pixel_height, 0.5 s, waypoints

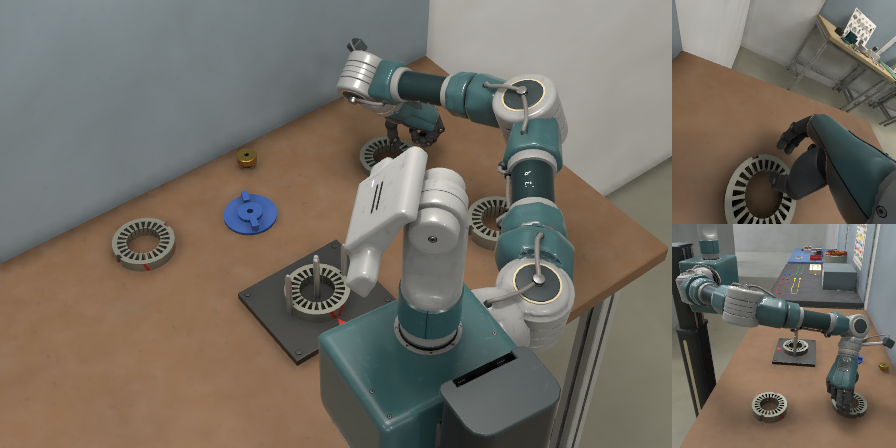R 118 1375 1490, -4 99 10, 97 2 25, 33, tips 15 23 124, 23 70 125, 6 71 125, -10 40 66, -22 39 60. Base. Camera 1420, -1 73 68, 100 1 0

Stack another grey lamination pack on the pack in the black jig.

R410152015500501500500t500500500m500500500r500500500l500500500 B500500500
